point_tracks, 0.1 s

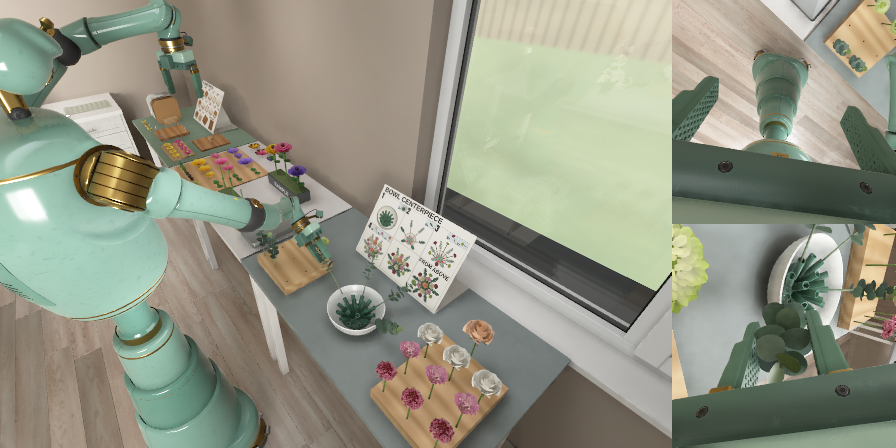R -43 116 1213, 57 82 2, 57 -37 -73, 39. L -479 -421 1109, 3 80 60, 90 24 -37, 110. Base. Camera 1816, -3 -79 -61
0: (303.0, 227.9, 1.210)
1: (318.0, 258.8, 1.235)
2: (327.2, 253.7, 1.192)
10: (172.6, 49.5, 1.037)
11: (199.9, 93.0, 1.085)
12: (169.7, 88.8, 1.133)
base: (0.000, 0.000, 0.000)

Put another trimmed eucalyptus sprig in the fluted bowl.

0: (302.9, 227.9, 1.211)
1: (320.9, 257.1, 1.221)
2: (324.2, 255.3, 1.206)
10: (172.6, 49.6, 1.037)
11: (199.9, 93.1, 1.085)
12: (169.8, 88.8, 1.133)
